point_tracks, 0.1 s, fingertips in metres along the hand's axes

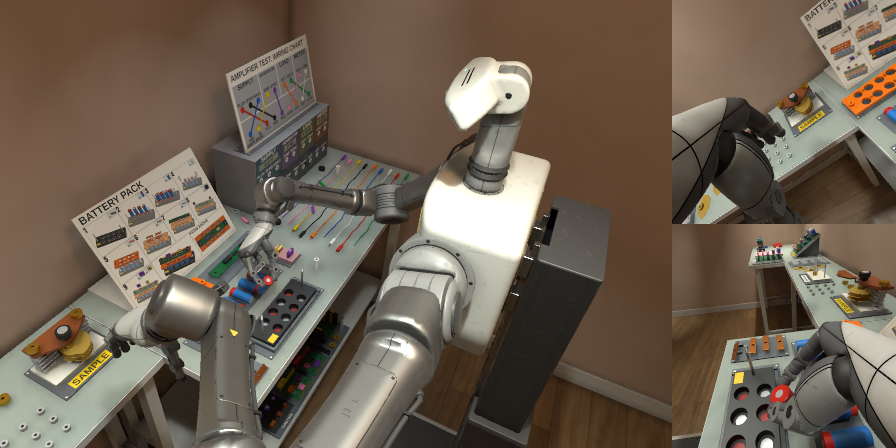R -178 144 1275, 35 93 14, -77 37 -52, 8, tips 16 35 134, 17 69 136, 7 49 68, -11 46 61. L -313 230 846, -6 78 62, 89 33 -33, 104, tips 9 10 133, 25 -112 135, 7 -113 135, -11 -113 131. Base. Camera 1013, 5 -78 -62
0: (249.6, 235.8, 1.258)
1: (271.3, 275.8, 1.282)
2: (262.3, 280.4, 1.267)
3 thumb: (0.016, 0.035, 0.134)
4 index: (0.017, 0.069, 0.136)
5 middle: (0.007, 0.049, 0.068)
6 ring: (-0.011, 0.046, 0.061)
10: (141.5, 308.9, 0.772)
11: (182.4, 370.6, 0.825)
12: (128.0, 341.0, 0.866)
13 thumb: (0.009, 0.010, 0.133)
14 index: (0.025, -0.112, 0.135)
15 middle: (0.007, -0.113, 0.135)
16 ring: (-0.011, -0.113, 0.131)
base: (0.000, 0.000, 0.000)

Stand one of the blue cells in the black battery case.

0: (246.8, 241.8, 1.259)
1: (268.9, 282.8, 1.262)
2: (262.1, 286.0, 1.252)
3 thumb: (0.020, 0.071, 0.117)
4 index: (0.023, 0.031, 0.117)
6 ring: (-0.011, 0.045, 0.061)
10: (141.5, 308.8, 0.772)
11: (182.4, 370.5, 0.826)
12: (128.0, 340.9, 0.866)
